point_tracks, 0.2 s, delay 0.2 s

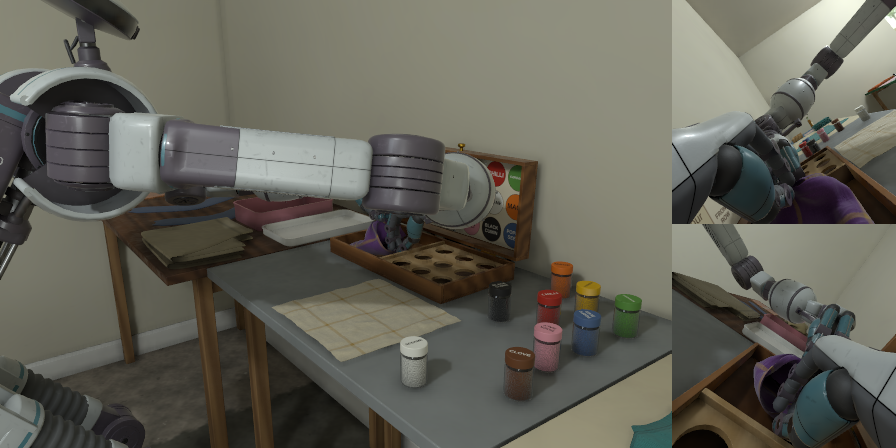R 155 56 1435, -22 80 56, -57 -57 59, 3, tips 21 48 153, 30 71 154, 6 71 154. L 115 -17 1482, 37 86 -35, -35 48 80, 0, tips 23 -54 150, 30 -71 154, 7 -67 152. Base. Camera 497, -4 -96 -28
0: (411.7, 206.1, 1.368)
1: (400.3, 248.0, 1.428)
2: (394.5, 242.6, 1.442)
3: (0.021, 0.048, 0.153)
4: (0.030, 0.071, 0.154)
5: (0.006, 0.071, 0.154)
10: (361.8, 177.6, 1.524)
11: (378.3, 218.3, 1.490)
12: (381.5, 214.4, 1.474)
13: (0.023, -0.054, 0.150)
14: (0.030, -0.071, 0.154)
15: (0.007, -0.067, 0.152)
base: (0.000, 0.000, 0.000)

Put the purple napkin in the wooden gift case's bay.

0: (413.6, 201.6, 1.358)
1: (404.8, 246.5, 1.413)
2: (393.8, 236.0, 1.438)
3: (0.022, 0.034, 0.154)
4: (0.030, 0.078, 0.154)
5: (0.006, 0.078, 0.154)
10: (362.1, 177.6, 1.523)
11: (378.2, 218.5, 1.489)
12: (381.5, 214.7, 1.473)
13: (0.025, -0.075, 0.141)
14: (0.029, -0.052, 0.146)
15: (0.006, -0.063, 0.150)
